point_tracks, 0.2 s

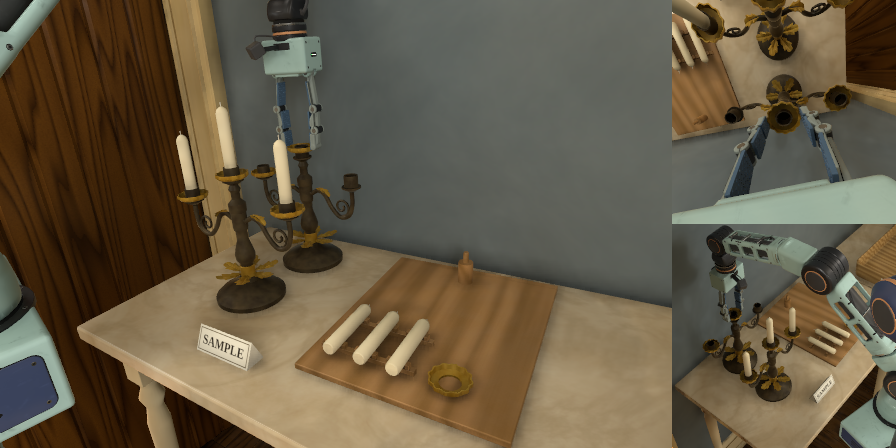R -70 -172 880, 7 93 36, -86 -12 49, 55. Camera 428, -8 -93 -37
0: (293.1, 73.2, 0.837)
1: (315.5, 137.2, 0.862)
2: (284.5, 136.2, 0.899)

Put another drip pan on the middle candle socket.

0: (293.4, 75.9, 0.839)
1: (313.6, 139.6, 0.866)
2: (286.7, 138.6, 0.898)
